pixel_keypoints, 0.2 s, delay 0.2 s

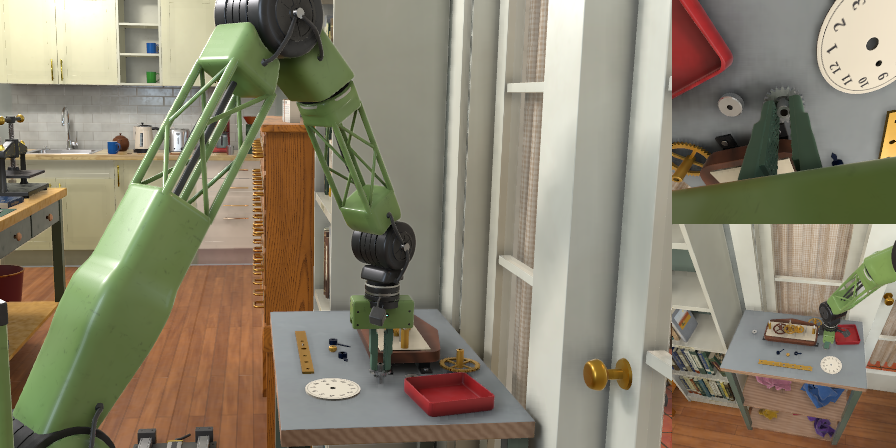R 82 272 1428, -2 99 16, -99 0 -11, 13. Base. Camera 526, 1 -99 -16

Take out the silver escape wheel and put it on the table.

R544624500554716500531717500 B500500500
